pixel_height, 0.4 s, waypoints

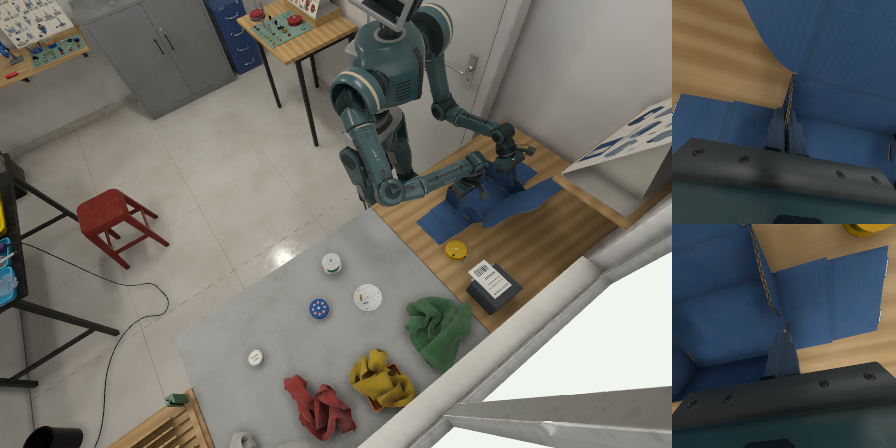R 366 1035 694, 1 100 1, -83 1 -55, 0. L 581 1054 770, 34 82 -46, -82 1 -58, 2. Base. Camera 1116, -9 86 51, 99 11 0

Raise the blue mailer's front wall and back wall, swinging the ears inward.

R460199074500499500500 L511181060497501498498 B500500500
